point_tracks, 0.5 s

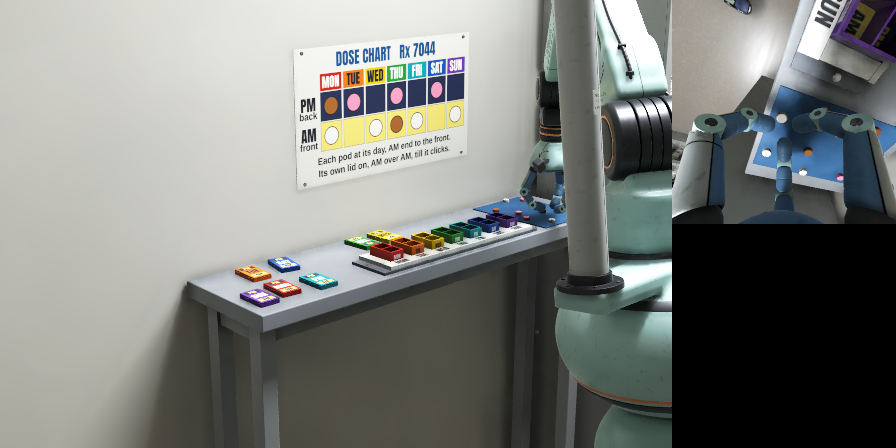R 441 -27 2016, 2 96 29, -50 -24 83, 23, tips 0 -19 132, 16 9 132, -17 10 133. Base. Camera 1416, -2 -96 -28
0: (552.7, 152.6, 1.981)
1: (557.1, 212.2, 1.998)
2: (543.0, 207.5, 2.033)
3: (0.000, -0.019, 0.132)
4: (0.016, 0.009, 0.132)
5: (-0.017, 0.010, 0.133)
base: (0.000, 0.000, 0.000)

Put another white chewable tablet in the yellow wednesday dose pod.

0: (553.4, 163.6, 1.985)
1: (558.1, 223.0, 2.001)
2: (544.1, 218.2, 2.036)
